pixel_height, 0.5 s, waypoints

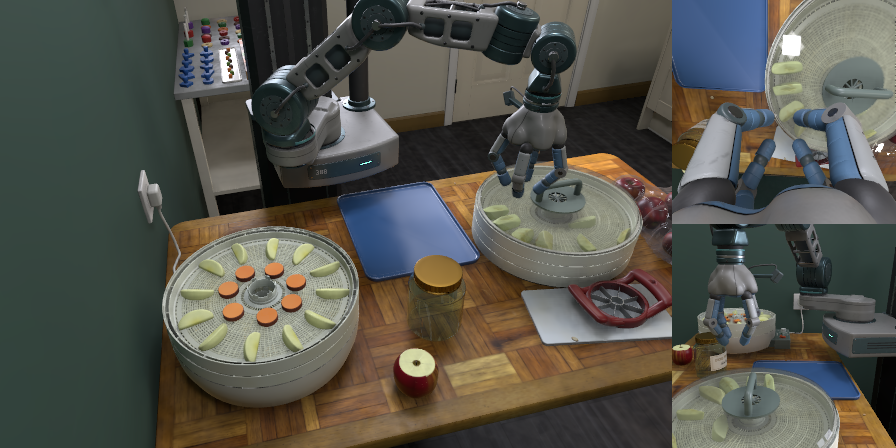R 336 567 862, -3 100 0, 87 2 -49, 42, tips 0 -31 158, 30 0 157, 0 30 158, -30 0 157. Base. Camera 772, -3 60 80, 100 5 0

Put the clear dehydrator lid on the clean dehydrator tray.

R564170178500507497499t500500500i499500500m500500500r501500500 B500500500
